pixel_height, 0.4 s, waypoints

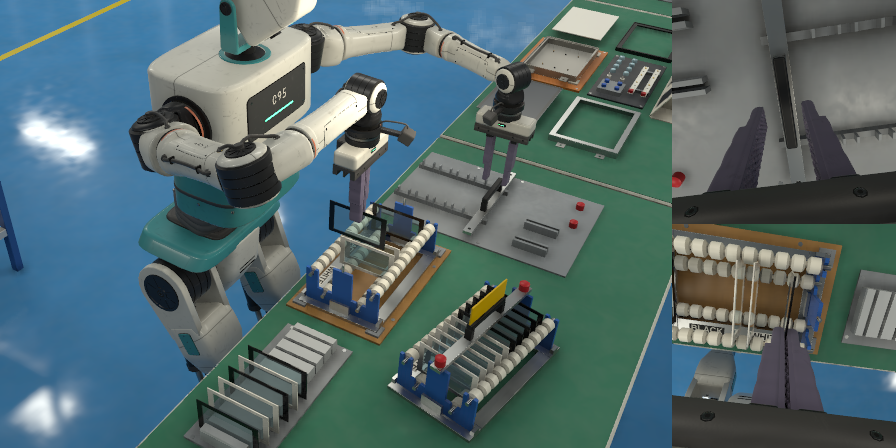R 66 898 1247, -1 100 0, -51 -1 -86, 1. L 410 1026 1589, 0 100 0, -86 0 51, 37. Base. Camera 1116, 2 60 80, 100 -3 0

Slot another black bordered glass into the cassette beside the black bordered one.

R391184202501500499499 L495176089500500500500 B500500500
